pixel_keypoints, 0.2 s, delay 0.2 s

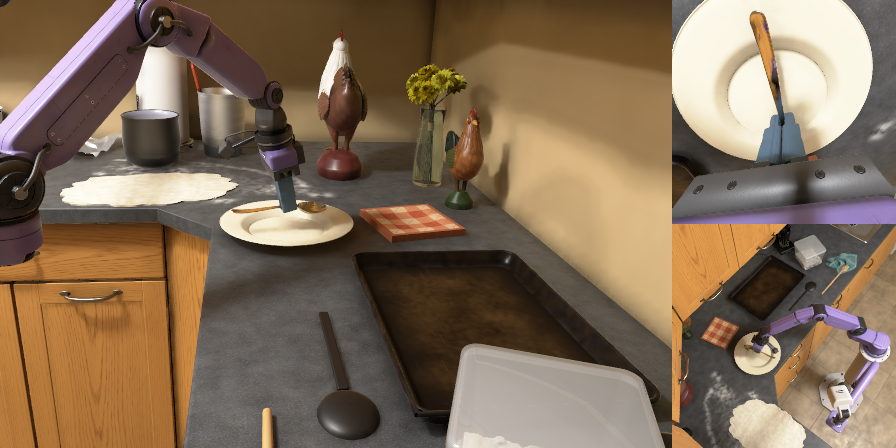R -92 -39 1172, 14 86 50, -34 -43 84, 5. Camera 430, 4 -94 -34

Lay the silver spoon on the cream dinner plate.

R439389502452477504449471500
